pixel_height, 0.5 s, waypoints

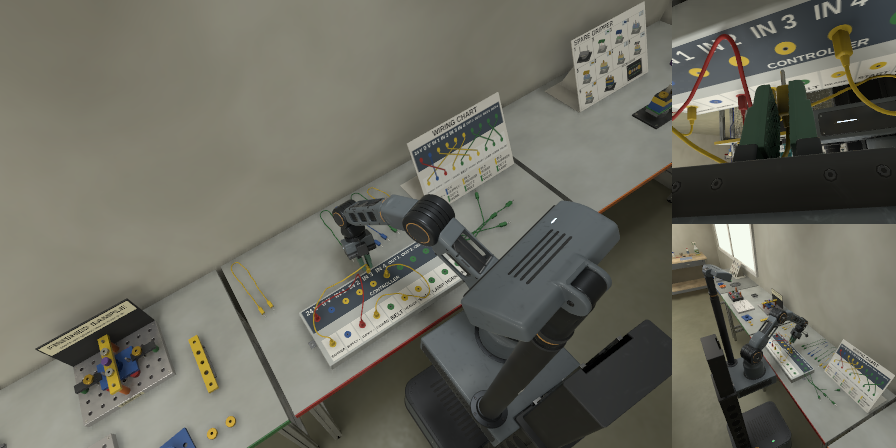R -60 1170 671, 22 85 -48, 92 -1 39, 12. Base. Camera 1287, -11 81 58, 99 13 0

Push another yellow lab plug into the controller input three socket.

R369271098500500500489 B500500500
